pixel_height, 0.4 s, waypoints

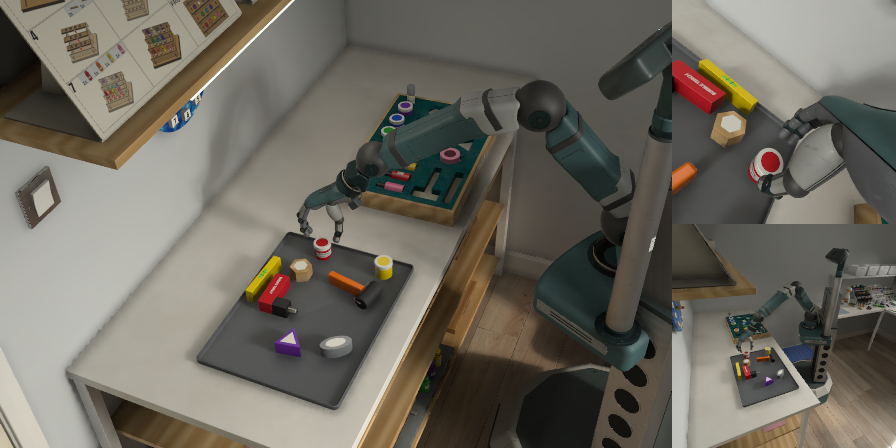R -105 1268 1410, -6 99 -15, -93 0 38, 54, tips 15 12 124, 21 82 125, 4 82 125. Base. Camera 1338, -4 66 75, 100 6 0

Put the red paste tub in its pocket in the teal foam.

R322241046501500499490t500505500i500494500m500494500 B500500500
